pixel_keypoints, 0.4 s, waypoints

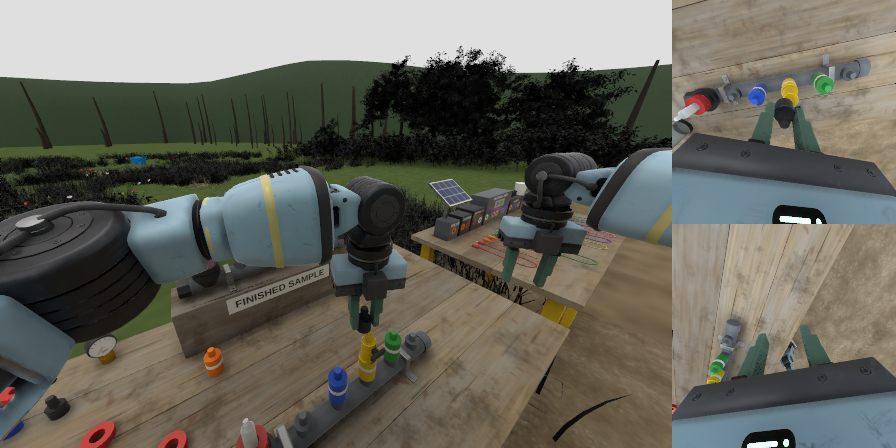R 381 109 458, 1 93 37, 95 11 -30, 45. L 50 166 391, 0 93 37, 98 -7 18, 26. Base. Camera 500, 0 -93 -37

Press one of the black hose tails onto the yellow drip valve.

R702496500 L538553509540640504528642515 B499500500
